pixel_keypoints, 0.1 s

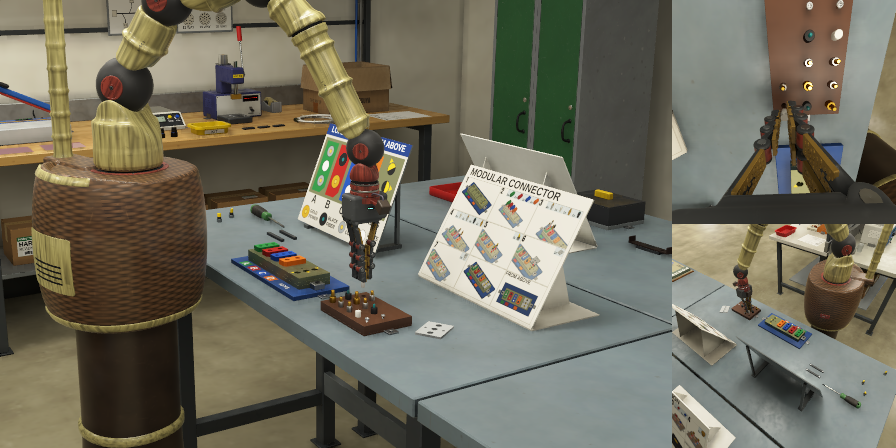R 61 105 2099, -1 97 26, -86 13 -49, 9. Base. Camera 725, 0 -97 -26

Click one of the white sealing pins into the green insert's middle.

R519466506523543504515545507
